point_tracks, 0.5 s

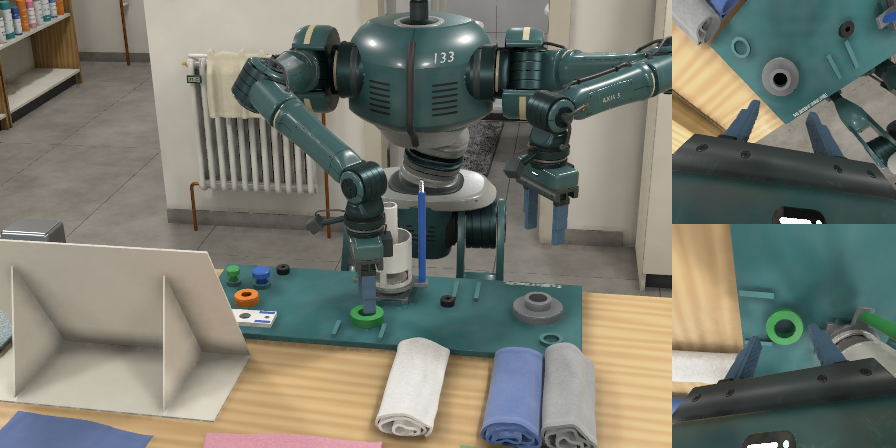R 53 123 1762, 4 92 40, -9 -40 91, 67. L 354 9 1739, 4 91 40, -44 -35 83, 66. Base. Camera 886, -4 -92 -40
0: (364.0, 231.0, 1.715)
1: (368.8, 306.4, 1.723)
2: (362.9, 283.2, 1.802)
10: (546.5, 162.1, 1.691)
11: (528.2, 219.7, 1.774)
12: (558.8, 237.4, 1.704)
base: (0.000, 0.000, 0.000)

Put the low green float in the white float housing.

0: (363.9, 235.5, 1.719)
1: (368.9, 310.8, 1.727)
2: (362.8, 287.5, 1.807)
10: (546.7, 162.6, 1.690)
11: (528.5, 220.3, 1.774)
12: (559.2, 237.9, 1.703)
